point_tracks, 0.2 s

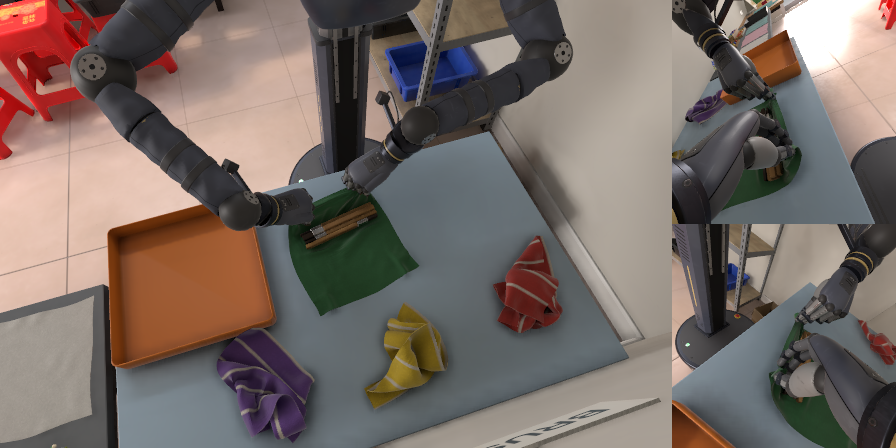R -95 -24 896, -6 30 95, 88 -44 19, 0, tips 19 45 123, 23 70 125, 7 51 127, -10 43 57, -21 41 52. L 53 -98 927, -6 31 95, 87 -45 20, 0, tips 21 -47 124, 23 -61 124, 8 -49 127, -10 -43 56, -22 -42 51. Base. Camera 847, -3 -45 -89
0: (290.9, 193.0, 0.781)
1: (289.7, 214.5, 0.894)
2: (297.5, 210.7, 0.898)
3: (0.019, 0.045, 0.123)
4: (0.023, 0.070, 0.125)
5: (0.007, 0.051, 0.127)
6: (-0.010, 0.043, 0.057)
7: (-0.021, 0.041, 0.052)
10: (364.2, 158.4, 0.813)
11: (361.0, 180.1, 0.929)
12: (353.8, 183.7, 0.925)
13: (0.021, -0.047, 0.124)
14: (0.023, -0.061, 0.124)
15: (0.008, -0.049, 0.127)
16: (-0.010, -0.043, 0.056)
17: (-0.022, -0.042, 0.051)
base: (0.000, 0.000, 0.000)

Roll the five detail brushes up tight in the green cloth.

0: (293.5, 201.0, 0.769)
1: (289.7, 218.6, 0.883)
2: (297.6, 214.8, 0.887)
3: (0.016, 0.053, 0.120)
4: (0.023, 0.067, 0.125)
5: (0.005, 0.041, 0.122)
6: (-0.010, 0.043, 0.056)
7: (-0.021, 0.041, 0.051)
10: (372.0, 164.4, 0.802)
11: (366.0, 182.1, 0.920)
12: (358.7, 185.8, 0.916)
13: (0.016, -0.061, 0.119)
14: (0.022, -0.057, 0.123)
15: (0.005, -0.039, 0.121)
16: (-0.011, -0.044, 0.055)
